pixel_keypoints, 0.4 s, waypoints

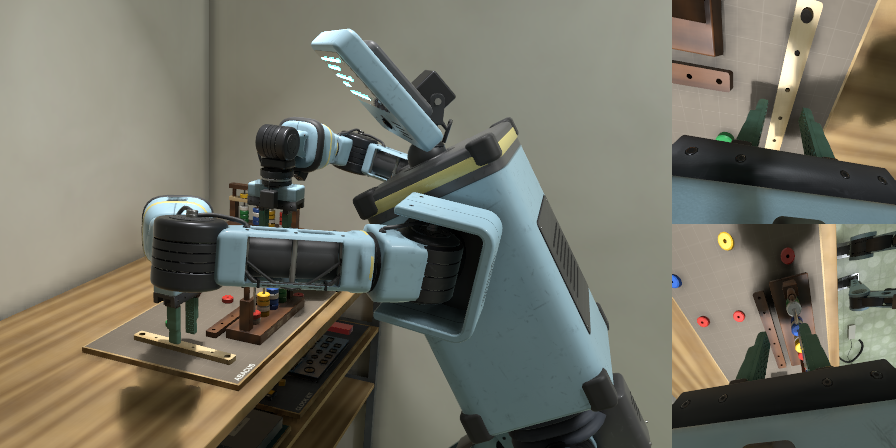R -131 33 1378, -6 96 26, 94 14 -32, 38. L -285 201 1205, -5 96 26, -39 22 -89, 40. Base. Camera 573, 5 -96 -26

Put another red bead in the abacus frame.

R403453526390529526413535526 L347569500 B500500500
